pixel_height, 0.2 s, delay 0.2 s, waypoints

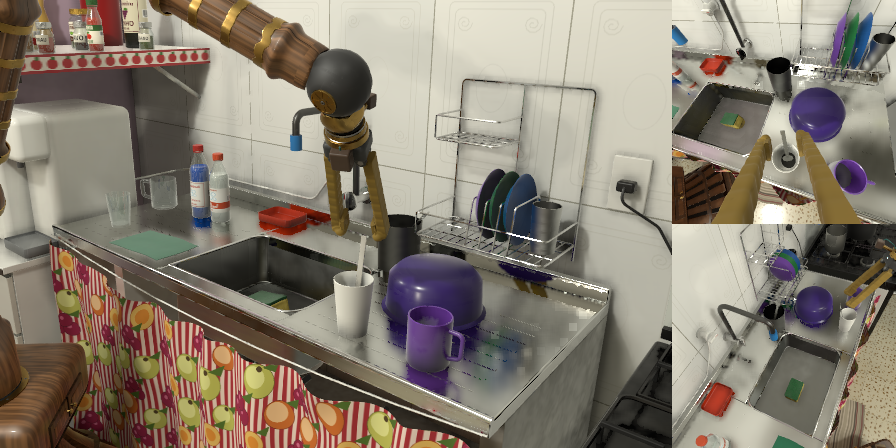R 49 362 1066, 14 85 52, 95 3 -30, 50. Camera 719, 0 32 95, 100 -1 0

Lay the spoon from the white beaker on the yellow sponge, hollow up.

R361234332499500500494
